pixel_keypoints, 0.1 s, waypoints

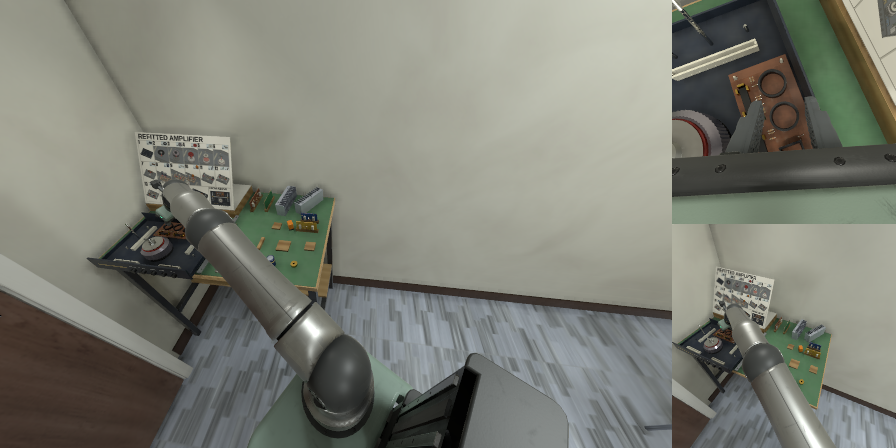R -647 -20 892, -57 39 72, 40 -63 66, 40. Camera 688, 0 -71 -70

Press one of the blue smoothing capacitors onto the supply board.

R338461474329490476343476477
